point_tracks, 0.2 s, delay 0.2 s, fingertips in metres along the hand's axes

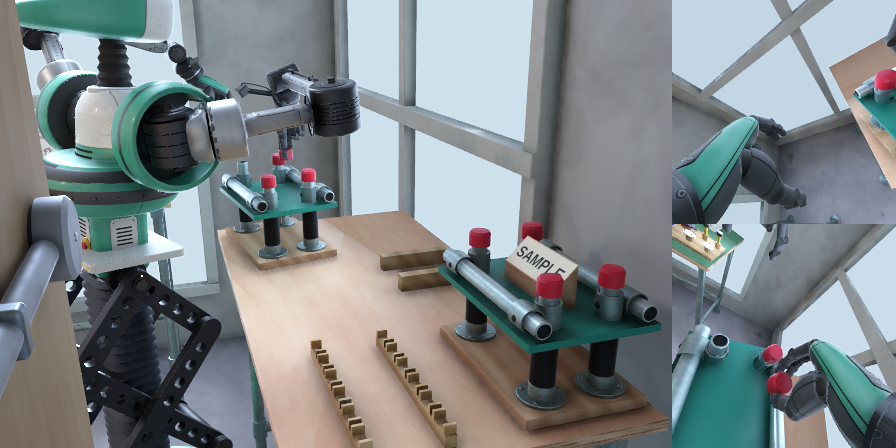R -129 -184 1627, 3 95 32, 0 -32 95, 26, tips 15 25 124, 25 66 125, 6 67 125, -10 43 56, -22 42 51. L -333 -295 1817, 2 95 32, -84 19 -50, 87, tips 15 4 124, 24 -98 125, 6 -98 125, -10 -41 66, -21 -39 59. Base. Camera 566, -3 -95 -32
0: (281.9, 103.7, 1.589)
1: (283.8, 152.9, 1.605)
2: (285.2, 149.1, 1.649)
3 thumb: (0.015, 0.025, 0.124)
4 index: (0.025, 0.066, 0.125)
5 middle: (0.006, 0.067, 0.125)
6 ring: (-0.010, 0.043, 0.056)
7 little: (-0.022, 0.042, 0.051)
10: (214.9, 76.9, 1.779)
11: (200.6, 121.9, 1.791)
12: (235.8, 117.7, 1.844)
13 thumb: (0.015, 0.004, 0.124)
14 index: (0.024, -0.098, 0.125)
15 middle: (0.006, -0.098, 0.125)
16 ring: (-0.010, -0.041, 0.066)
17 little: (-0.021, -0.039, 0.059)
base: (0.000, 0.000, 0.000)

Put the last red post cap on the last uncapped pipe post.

0: (246.1, 102.2, 1.602)
1: (248.5, 150.4, 1.625)
2: (250.0, 147.9, 1.655)
3 thumb: (0.021, 0.065, 0.107)
4 index: (0.021, 0.045, 0.118)
5 middle: (0.005, 0.048, 0.116)
7 little: (-0.021, 0.042, 0.050)
10: (214.8, 77.0, 1.779)
11: (200.5, 122.0, 1.790)
12: (235.9, 117.8, 1.844)
13 thumb: (0.015, 0.005, 0.125)
15 middle: (0.006, -0.099, 0.125)
17 little: (-0.022, -0.039, 0.060)
